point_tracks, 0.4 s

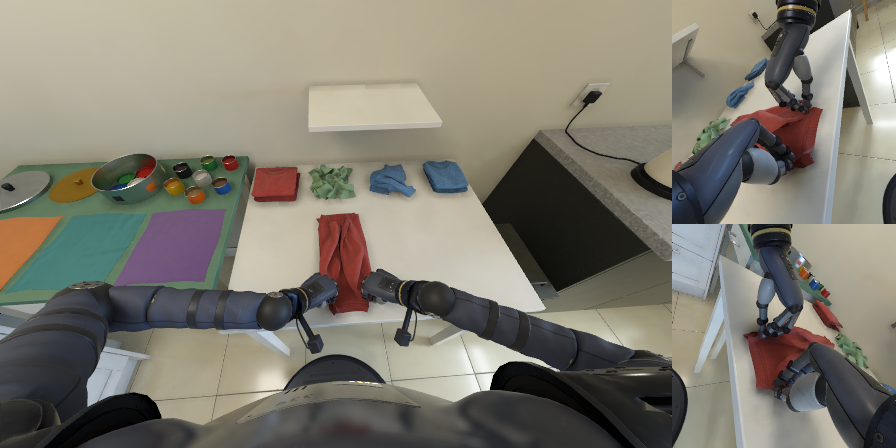R 95 212 648, -11 53 84, -80 -55 24, 0, tips 14 38 125, 21 52 126, 1 51 126, -13 47 121, -27 49 109. L -20 218 643, 11 52 85, -71 63 -30, 0, tips 14 -44 124, 23 -53 126, 5 -55 124, -13 -48 121, -28 -50 109. Base. Camera 662, 0 -60 -80
0: (379.4, 283.9, 0.547)
1: (370.6, 298.4, 0.645)
2: (364.9, 294.1, 0.650)
3: (0.014, 0.038, 0.125)
4: (0.021, 0.052, 0.126)
5: (0.001, 0.051, 0.126)
6: (-0.013, 0.047, 0.121)
7: (-0.027, 0.049, 0.109)
10: (321.5, 287.7, 0.541)
11: (325.5, 301.6, 0.640)
12: (330.6, 296.5, 0.646)
13: (0.014, -0.044, 0.124)
14: (0.023, -0.053, 0.126)
15: (0.005, -0.055, 0.124)
16: (-0.013, -0.048, 0.121)
17: (-0.028, -0.050, 0.109)
base: (0.000, 0.000, 0.000)

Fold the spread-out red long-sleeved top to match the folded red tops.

0: (378.9, 283.4, 0.550)
1: (370.3, 298.2, 0.648)
2: (364.6, 293.8, 0.653)
3: (0.020, 0.078, 0.103)
4: (0.019, 0.029, 0.115)
5: (0.005, 0.036, 0.120)
10: (322.2, 287.5, 0.543)
11: (325.9, 301.5, 0.642)
12: (330.9, 296.4, 0.648)
13: (0.020, -0.079, 0.103)
14: (0.018, -0.029, 0.115)
15: (0.005, -0.047, 0.120)
16: (-0.013, -0.049, 0.121)
17: (-0.028, -0.051, 0.109)
